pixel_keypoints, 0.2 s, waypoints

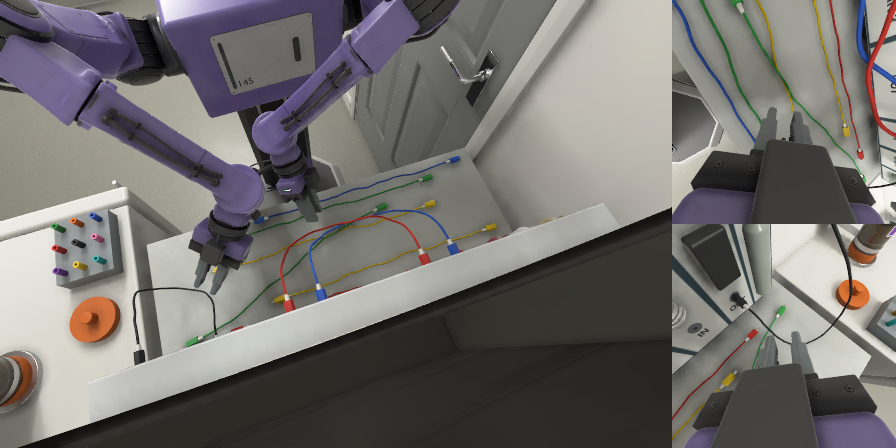R -245 113 646, -41 81 42, -90 -42 -6, 22. L -53 -27 782, 31 71 64, -24 71 -67, 22. Base. Camera 776, 0 -37 -93

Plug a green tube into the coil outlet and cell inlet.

R409527556397597557380579567 L480416508507471527506449520 B500500501
